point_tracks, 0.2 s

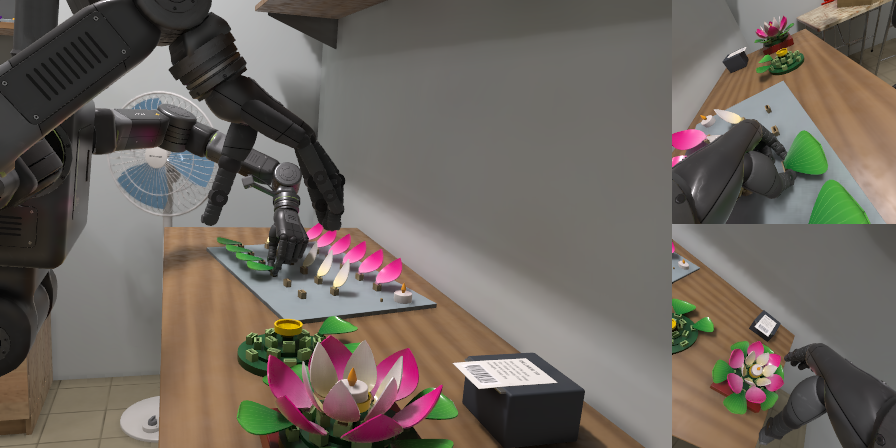R -67 -10 624, -7 98 20, 97 1 26, 96, tips 15 -12 123, 21 106 124, 4 106 125, -13 107 122, -28 104 102. L -142 100 1409, -29 95 8, -45 -21 87, 6, tips 15 -31 124, 16 -60 125, 7 -43 71, -10 -40 63, -21 -39 57. Base. Camera 425, 6 -98 -21
0: (274.6, 92.6, 0.599)
1: (210.9, 212.7, 0.609)
2: (324.9, 214.4, 0.639)
3: (0.015, -0.012, 0.123)
4: (0.021, 0.106, 0.124)
5: (0.004, 0.106, 0.125)
6: (-0.013, 0.107, 0.122)
7: (-0.028, 0.104, 0.102)
10: (287.7, 216.7, 1.399)
11: (270.8, 265.3, 1.420)
12: (274.8, 268.3, 1.398)
13: (0.015, -0.031, 0.124)
14: (0.016, -0.060, 0.125)
15: (0.007, -0.043, 0.071)
16: (-0.010, -0.040, 0.063)
17: (-0.021, -0.039, 0.057)
base: (0.000, 0.000, 0.000)

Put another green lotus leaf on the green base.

10: (287.9, 216.1, 1.400)
11: (271.4, 265.0, 1.418)
12: (274.5, 267.3, 1.401)
13: (0.016, -0.042, 0.121)
14: (0.018, -0.048, 0.121)
15: (0.007, -0.043, 0.068)
16: (-0.010, -0.041, 0.061)
17: (-0.020, -0.040, 0.054)
